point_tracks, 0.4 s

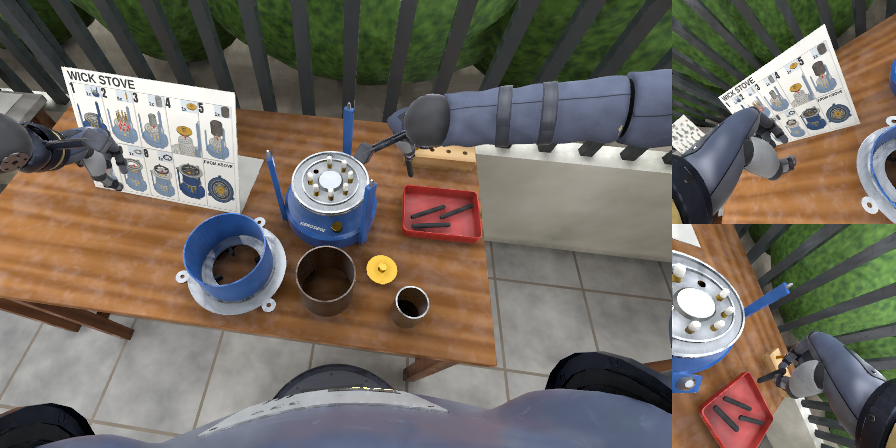R 147 -149 682, 30 39 87, -29 -83 47, 0, tips 15 37 124, 16 59 125, 7 45 63, -10 42 56, -22 42 51. L -400 -89 607, 0 51 86, 9 86 -50, 12, tips 15 -28 124, 15 -66 125, 6 -44 74, -10 -40 66, -21 -39 60. Base. Head -5 60. Camera 735, 0 -50 -87
0: (398.1, 111.9, 0.577)
1: (407.9, 154.8, 0.677)
2: (404.1, 147.8, 0.686)
3: (0.015, 0.037, 0.124)
4: (0.016, 0.059, 0.125)
5: (0.007, 0.045, 0.063)
6: (-0.010, 0.042, 0.056)
7: (-0.022, 0.042, 0.051)
10: (74.1, 125.7, 0.504)
11: (116.6, 181.9, 0.599)
12: (120.8, 168.4, 0.615)
13: (0.015, -0.028, 0.124)
14: (0.015, -0.066, 0.125)
15: (0.006, -0.044, 0.074)
16: (-0.010, -0.040, 0.066)
17: (-0.021, -0.039, 0.060)
base: (0.000, 0.000, 0.000)
head: (-0.087, 1.047)

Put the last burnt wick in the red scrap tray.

0: (437.7, 136.9, 0.604)
1: (448.8, 170.5, 0.701)
2: (444.3, 163.6, 0.710)
3: (0.017, 0.048, 0.120)
4: (0.018, 0.049, 0.122)
7: (-0.022, 0.042, 0.050)
10: (74.1, 125.7, 0.504)
11: (116.6, 181.9, 0.599)
12: (120.7, 168.5, 0.615)
14: (0.015, -0.065, 0.125)
15: (0.006, -0.044, 0.075)
head: (-0.085, 1.045)
